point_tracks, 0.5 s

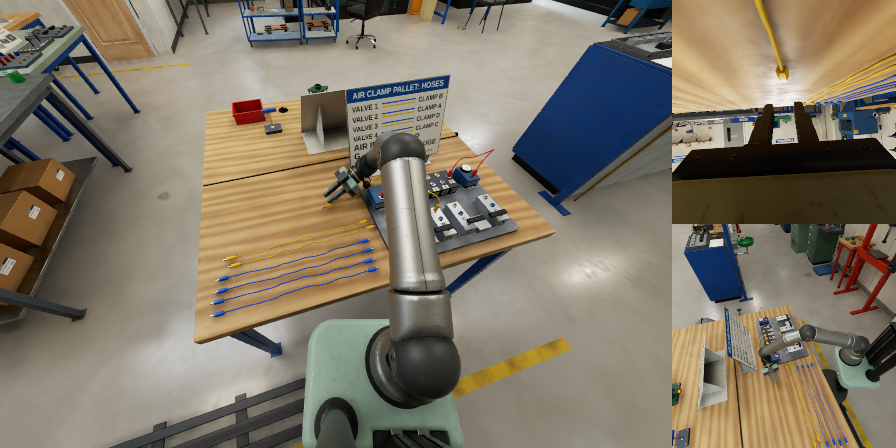R -30 -104 876, -77 60 22, 43 74 -52, 24. Base. Head 0 55. Camera 713, 0 -58 -82
0: (351.6, 176.5, 0.849)
1: (325.1, 192.5, 0.887)
2: (329.8, 200.2, 0.864)
base: (0.000, 0.000, 0.000)
head: (0.001, 0.958)

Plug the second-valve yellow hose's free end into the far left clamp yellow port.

0: (351.3, 182.9, 0.877)
1: (326.0, 198.6, 0.915)
2: (330.7, 206.1, 0.892)
